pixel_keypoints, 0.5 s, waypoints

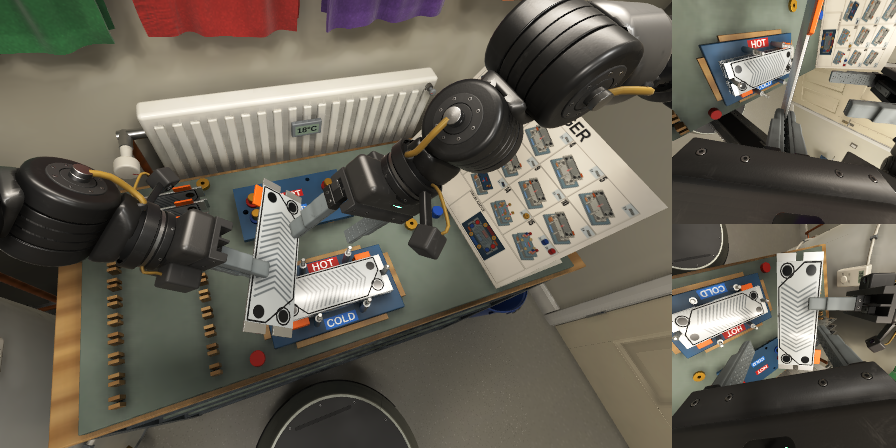R -10 9 420, -66 46 59, -70 -11 -70, 88. L -104 60 419, 67 34 66, 74 -29 -60, 3. Base. Camera 638, 12 -47 -87

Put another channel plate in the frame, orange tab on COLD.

R546450527504526515443500527 L348543486446562495437570488 B500500500
